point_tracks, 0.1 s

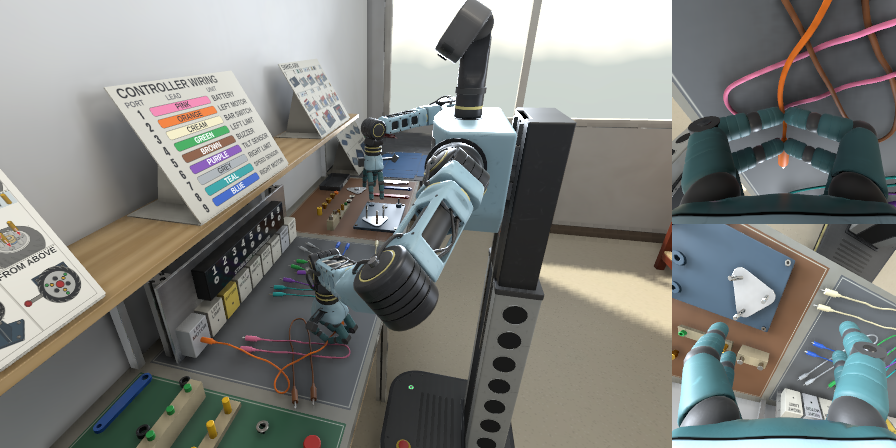R 135 -125 1346, 4 90 44, 12 43 -89, 112, tips 19 -66 131, 19 66 131, -19 66 131, -19 -66 131. L -9 285 910, 6 87 48, -88 -18 44, 0, tips 19 7 109, 19 -7 109, -19 -7 109, -19 7 109. Base. Camera 660, -4 -90 -44
0: (372.1, 156.7, 1.293)
1: (368.2, 182.7, 1.405)
2: (375.7, 195.3, 1.287)
3: (0.019, -0.066, 0.131)
4: (0.019, 0.066, 0.131)
5: (-0.019, 0.066, 0.131)
6: (-0.019, -0.066, 0.131)
10: (327.9, 300.6, 0.852)
11: (327.9, 336.8, 0.915)
12: (335.0, 339.4, 0.906)
13: (0.019, 0.007, 0.109)
14: (0.019, -0.007, 0.109)
15: (-0.019, -0.007, 0.109)
16: (-0.019, 0.007, 0.109)
base: (0.000, 0.000, 0.000)

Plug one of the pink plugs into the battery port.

10: (329.2, 303.2, 0.860)
11: (329.2, 338.9, 0.922)
12: (336.2, 341.4, 0.913)
13: (0.019, -0.004, 0.100)
14: (0.019, 0.008, 0.096)
15: (-0.019, 0.008, 0.096)
16: (-0.019, -0.008, 0.096)
